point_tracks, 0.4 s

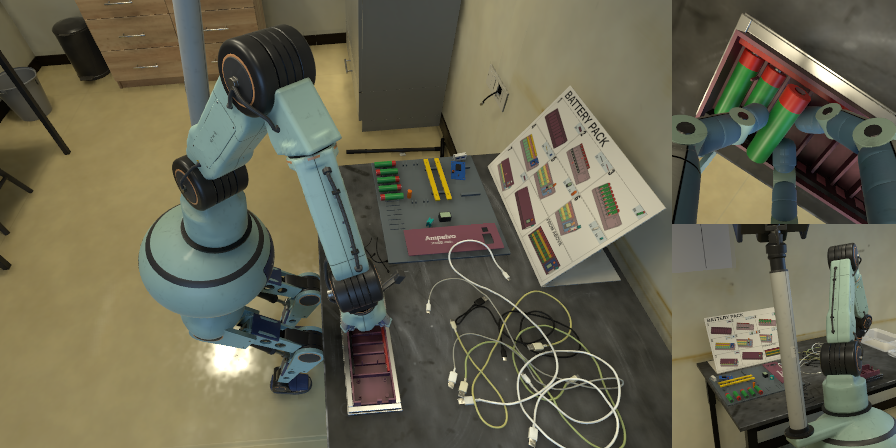R 65 200 900, 13 40 91, 10 90 -42, 21, tips 0 -21 146, 14 9 145, -15 9 145. Base. Camera 880, -5 -64 -77
0: (360.8, 302.5, 0.791)
1: (363.6, 305.9, 0.908)
2: (366.1, 324.8, 0.891)
3: (0.000, -0.021, 0.146)
4: (0.014, 0.009, 0.145)
5: (-0.015, 0.009, 0.145)
base: (0.000, 0.000, 0.000)

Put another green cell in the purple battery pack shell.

0: (362.0, 305.3, 0.801)
1: (362.5, 312.1, 0.915)
2: (364.0, 324.2, 0.904)
3: (0.000, -0.016, 0.144)
4: (0.014, 0.005, 0.144)
5: (-0.015, 0.005, 0.144)
